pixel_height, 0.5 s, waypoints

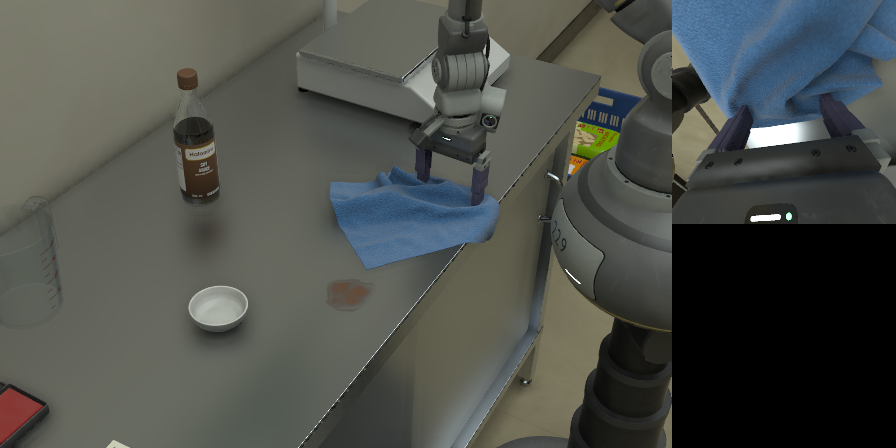R 184 912 1318, 0 100 0, -82 0 57, 94. Camera 925, -1 60 80, 100 1 0

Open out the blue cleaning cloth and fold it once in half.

R466184012501422499500
